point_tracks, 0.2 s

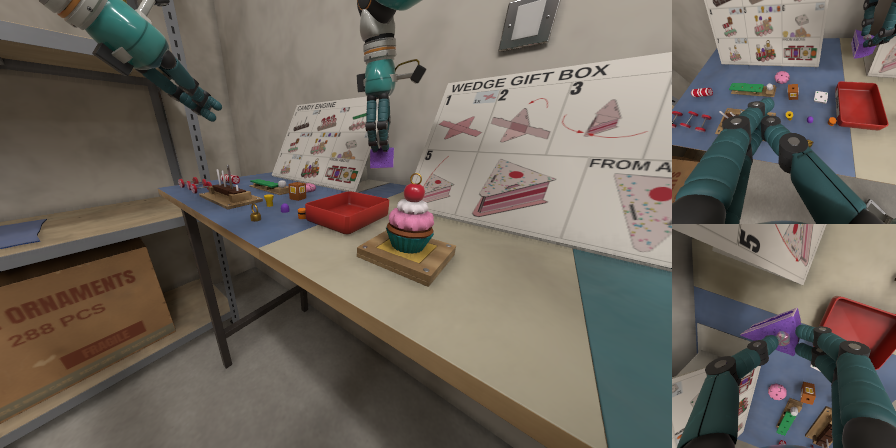R 102 -181 495, 13 87 48, -37 49 -79, 18, tips 0 -15 145, 12 21 146, -12 20 147. L -208 -198 376, 39 26 88, 82 34 -46, 0, tips 0 -25 141, 12 -19 156, -12 -18 155. Base. Head -12 22. Camera 158, 0 -93 -37
0: (379.3, 77.0, 0.437)
1: (382.7, 139.5, 0.510)
2: (379.2, 143.0, 0.480)
3: (0.000, -0.015, 0.145)
4: (0.012, 0.021, 0.146)
5: (-0.012, 0.020, 0.147)
10: (123.5, 32.7, 0.270)
11: (214.5, 105.4, 0.371)
12: (207.8, 104.3, 0.380)
13: (0.000, -0.025, 0.141)
14: (0.012, -0.019, 0.156)
15: (-0.012, -0.018, 0.155)
base: (0.000, 0.000, 0.000)
head: (-0.209, 0.383)

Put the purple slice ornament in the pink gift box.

0: (378.6, 69.1, 0.422)
1: (379.3, 135.8, 0.488)
2: (380.2, 137.3, 0.468)
3: (0.000, -0.008, 0.143)
4: (0.012, 0.015, 0.145)
5: (-0.012, 0.015, 0.145)
10: (123.5, 32.6, 0.270)
11: (214.5, 105.4, 0.371)
12: (207.8, 104.3, 0.380)
13: (0.000, -0.033, 0.135)
14: (0.012, -0.013, 0.155)
15: (-0.012, -0.013, 0.154)
head: (-0.208, 0.382)
